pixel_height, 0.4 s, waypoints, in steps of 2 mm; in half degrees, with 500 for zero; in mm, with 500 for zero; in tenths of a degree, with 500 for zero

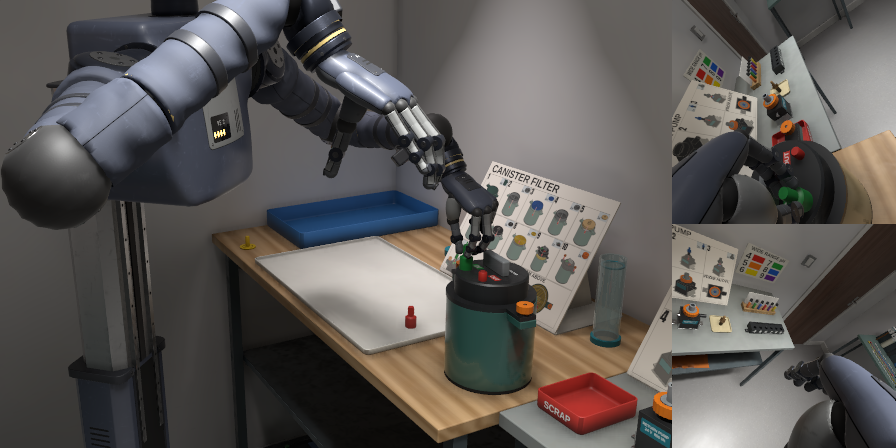R 48 217 864, 0 100 0, 95 0 -31, 96, tips 15 -12 123, 21 106 124, 4 106 125, -13 107 122, -28 104 102. L 231 485 1352, 1 100 0, -64 1 77, 10, tips 16 -31 125, 24 -56 125, 5 -55 123, -10 -43 56, -22 -42 51. Base. Camera 1578, 0 31 95, 100 1 0

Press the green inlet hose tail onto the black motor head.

R380170681 L463227564500495500518t499506500i500487500m501488501r500502506l500502504 B500500500
